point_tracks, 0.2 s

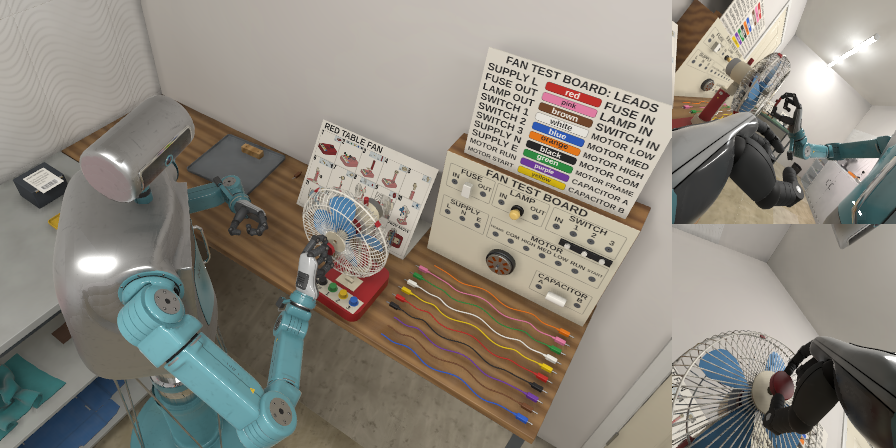R -14 58 1369, 64 -53 56, -17 -80 -57, 20, tips 17 23 106, 18 70 108, 6 45 63. L -249 34 1485, -18 74 -65, -97 -2 24, 15, tips 17 -26 106, 18 -68 108, 7 -43 74. Base. Camera 1281, 2 -70 -71
0: (297.2, 274.1, 1.302)
1: (330.8, 252.1, 1.380)
2: (328.0, 239.8, 1.357)
3: (0.017, 0.023, 0.106)
4: (0.018, 0.070, 0.108)
5: (0.006, 0.045, 0.063)
10: (255.5, 203.8, 1.563)
11: (237.7, 235.3, 1.489)
12: (249.5, 235.7, 1.481)
13: (0.017, -0.026, 0.106)
14: (0.018, -0.068, 0.108)
15: (0.007, -0.043, 0.074)
base: (0.000, 0.000, 0.000)

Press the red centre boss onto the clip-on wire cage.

0: (300.2, 271.0, 1.308)
1: (333.1, 247.0, 1.382)
2: (331.4, 239.4, 1.368)
3: (0.018, 0.036, 0.101)
4: (0.020, 0.055, 0.102)
5: (0.006, 0.045, 0.062)
10: (255.5, 203.8, 1.563)
11: (237.6, 235.3, 1.489)
12: (249.5, 235.7, 1.481)
13: (0.017, -0.026, 0.107)
15: (0.007, -0.044, 0.073)
